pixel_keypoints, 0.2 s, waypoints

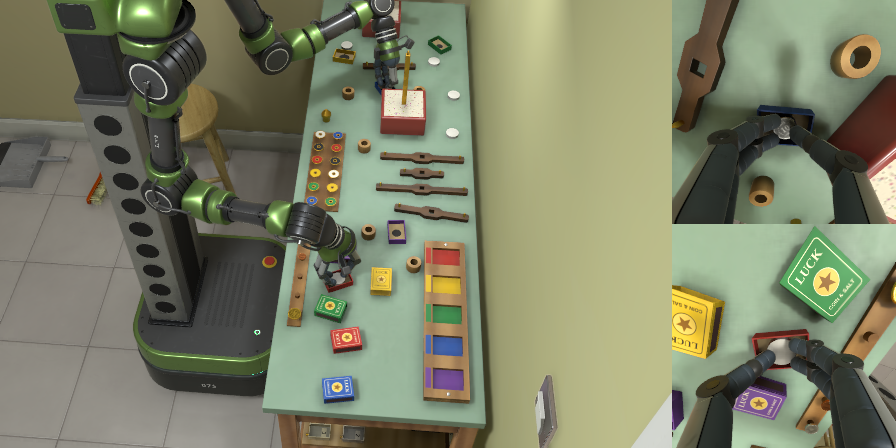R 2 120 1796, 0 63 77, -93 28 -23, 15, tips 0 -18 145, 12 14 147, -12 14 147. L 148 -417 2237, 1 64 77, 41 70 -58, 10, tips 0 15 145, 12 -12 147, -12 -12 147. Base. Camera 2259, 0 -63 -77

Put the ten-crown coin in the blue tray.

R500529501504573500496576502t500510496i500492497m500491497 L551240501550292502548286500t500490496i500508497m500508497 B500500500
